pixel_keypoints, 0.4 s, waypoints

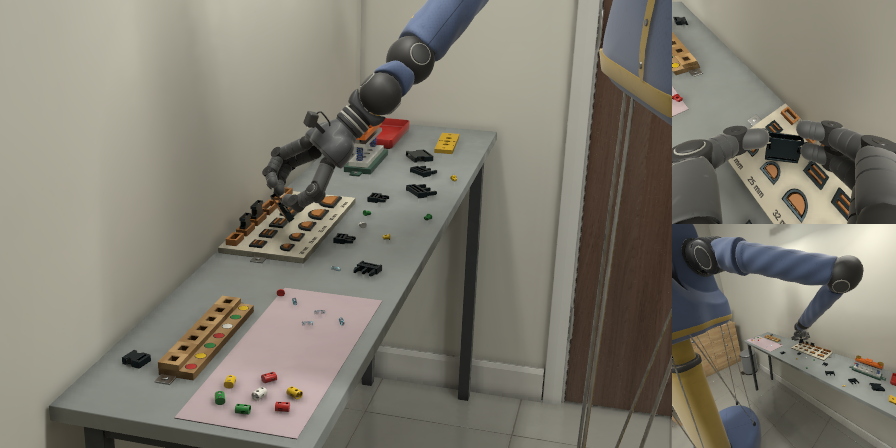R -105 -50 1918, -71 71 4, -44 -47 76, 34, tips 0 -29 160, 15 23 158, -15 32 161. Base. Camera 722, 1 -94 -35

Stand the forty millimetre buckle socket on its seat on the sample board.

R497381533443430553445416548t500506498i500499500m500490496
